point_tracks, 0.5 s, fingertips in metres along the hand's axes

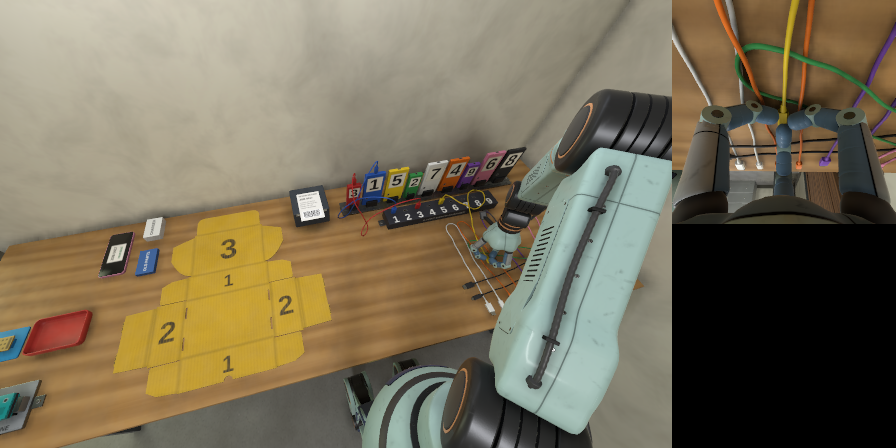R 482 114 811, 4 71 70, 96 16 -21, 9, tips 0 -15 133, 9 8 129, -9 5 129. Base. Camera 1509, 0 -58 -82
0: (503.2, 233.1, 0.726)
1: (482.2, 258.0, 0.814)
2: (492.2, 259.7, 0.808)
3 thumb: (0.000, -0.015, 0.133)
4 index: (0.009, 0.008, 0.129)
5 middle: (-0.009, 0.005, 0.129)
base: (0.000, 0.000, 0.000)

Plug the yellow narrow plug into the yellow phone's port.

0: (502.6, 233.6, 0.727)
1: (476.8, 257.7, 0.818)
2: (496.7, 261.2, 0.805)
3 thumb: (0.000, -0.027, 0.133)
4 index: (0.024, 0.014, 0.133)
5 middle: (-0.024, 0.014, 0.133)
